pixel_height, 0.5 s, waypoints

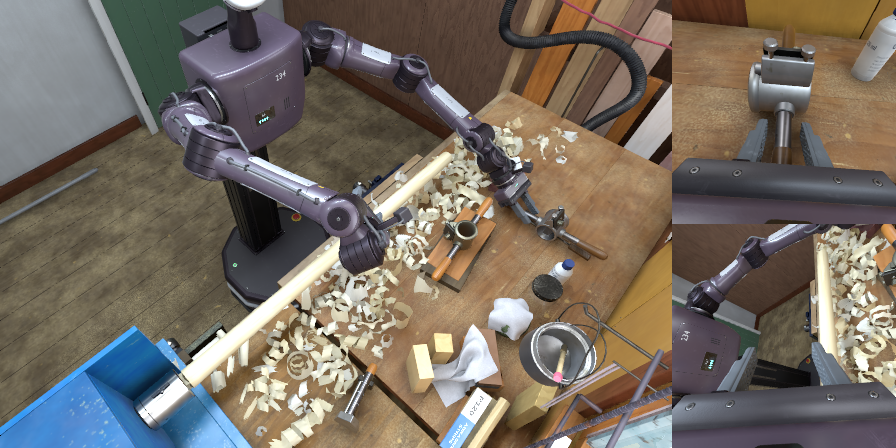R 69 738 581, 12 46 88, 61 67 -42, 66. L 584 1024 763, 60 55 -58, -70 0 -72, 39. Camera 1065, 0 81 58, 100 0 0

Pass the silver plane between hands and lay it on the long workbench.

R366203328 L525191113500500500510
